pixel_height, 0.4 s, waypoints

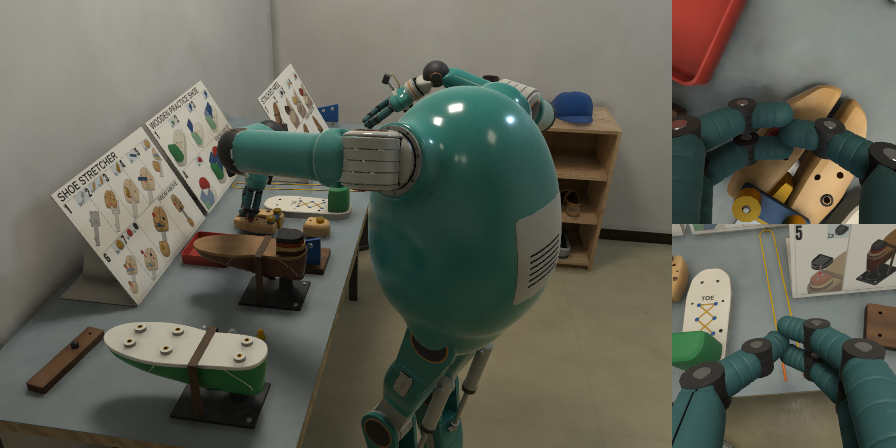R 94 614 1736, -75 64 16, 21 0 98, 0, tips 0 -5 145, 12 3 146, -12 4 146. L -248 785 1492, -32 94 -9, -25 0 97, 0, tips 0 6 128, 12 -3 130, -12 -1 127. Base. Camera 834, 0 48 88, 100 0 0

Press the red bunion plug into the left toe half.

R368121221t500501499i500498499m500499500 L243218038499500500500t500500501i500501500m500499503 B500500500
